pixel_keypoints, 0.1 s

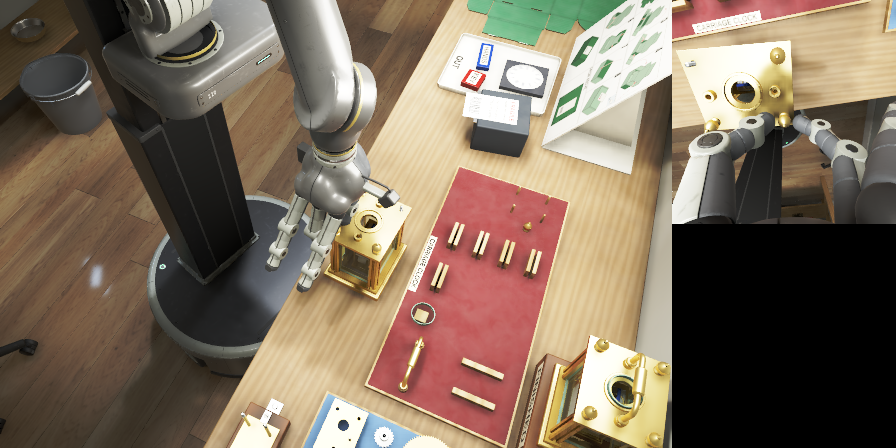R 0 1 865, 1 56 83, -60 66 -44, 21, tips 0 -23 176, 30 120 161, 0 21 178, -30 123 159. Base. Camera 885, -1 -56 -83

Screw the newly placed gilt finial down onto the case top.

R498431500501486501497513499t500500500i500505496m500500500r500502498 B500500500
